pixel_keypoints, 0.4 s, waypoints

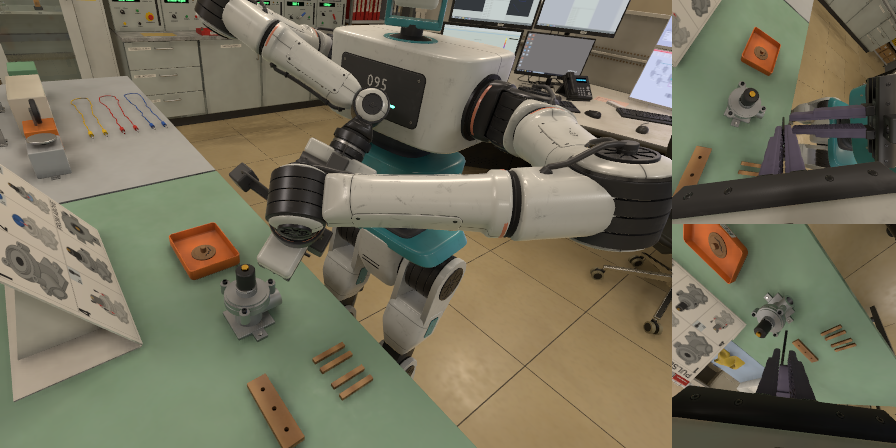R -62 26 668, -47 88 6, 88 47 -5, 15. L -66 46 634, -10 27 96, 47 -84 29, 4. Base. Camera 612, 8 -82 -57

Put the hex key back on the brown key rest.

R490448503449528503468544502 L461512500463531498458546501
